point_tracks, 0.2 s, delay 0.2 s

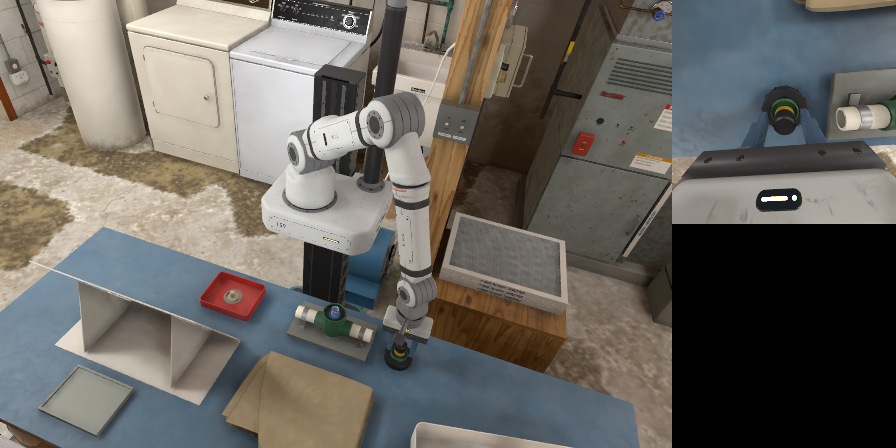R 165 315 1137, -6 76 64, -94 -27 22, 45. Base. Camera 1013, 7 -76 -65
0: (408.1, 317.2, 1.060)
1: (412.6, 351.1, 1.130)
2: (387.7, 342.7, 1.145)
base: (0.000, 0.000, 0.000)

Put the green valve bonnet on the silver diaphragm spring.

0: (408.1, 317.3, 1.061)
1: (404.9, 348.6, 1.135)
2: (395.3, 345.4, 1.140)
